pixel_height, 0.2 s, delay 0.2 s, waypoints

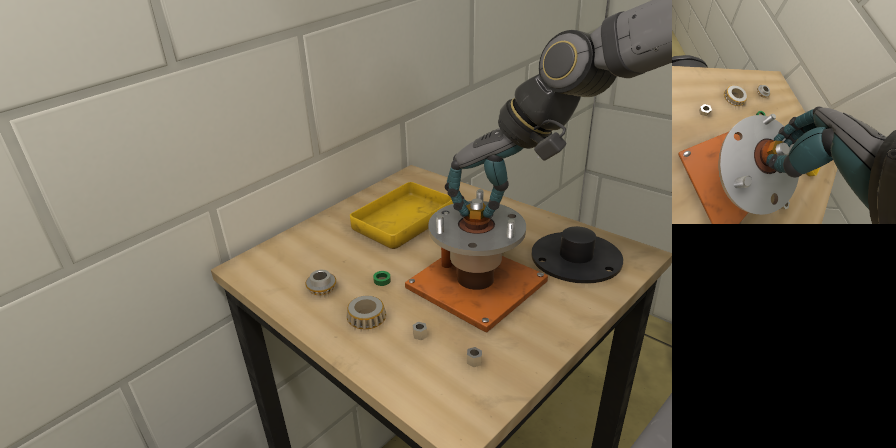R 145 373 628, 1 100 -1, -87 1 49, 17, tips 14 25 104, 20 54 105, 5 55 105. Base. Camera 504, -6 51 86, 99 12 0

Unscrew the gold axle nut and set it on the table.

R475207131500391501485t499516495i499493498m500492497
